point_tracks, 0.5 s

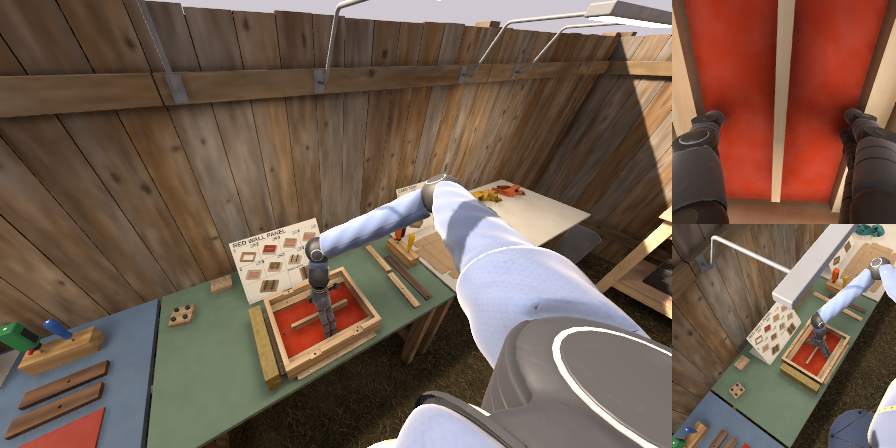R -63 387 960, 0 80 60, 47 53 -70, 152, tips 0 -92 177, 15 91 178, -15 91 178. Base. Camera 930, 0 -80 -60
0: (319.1, 296.6, 0.888)
1: (312.2, 298.0, 1.020)
2: (329.3, 330.9, 0.899)
3: (0.000, -0.092, 0.177)
4: (0.015, 0.091, 0.178)
5: (-0.015, 0.091, 0.178)
base: (0.000, 0.000, 0.000)

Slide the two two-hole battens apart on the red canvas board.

0: (318.5, 292.6, 0.878)
1: (312.2, 295.8, 1.006)
2: (328.0, 325.9, 0.895)
3: (0.000, -0.080, 0.177)
4: (0.015, 0.078, 0.178)
5: (-0.015, 0.078, 0.179)
